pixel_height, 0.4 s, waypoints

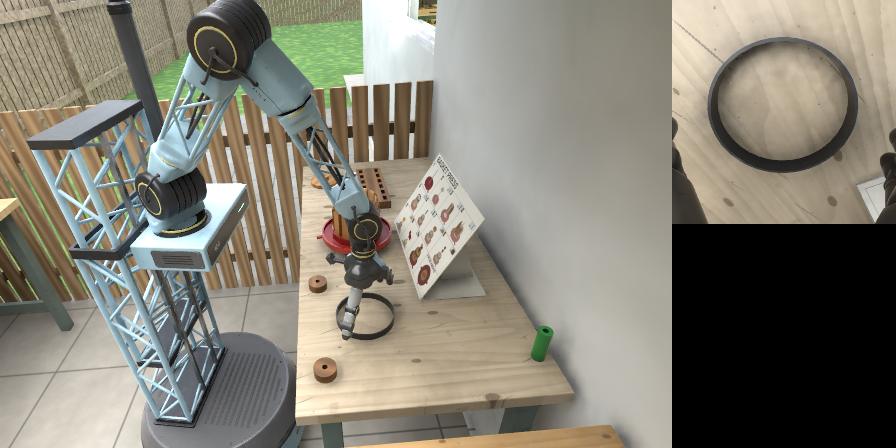R 32 784 799, 0 100 2, 45 -2 89, 152, tips 0 -111 164, 30 111 164, 0 111 164, -30 111 164. Base. Camera 829, -3 54 84, 100 6 0

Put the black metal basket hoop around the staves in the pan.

R364309027500500499500t500507505i500491506m500492507r500492507 B500500500
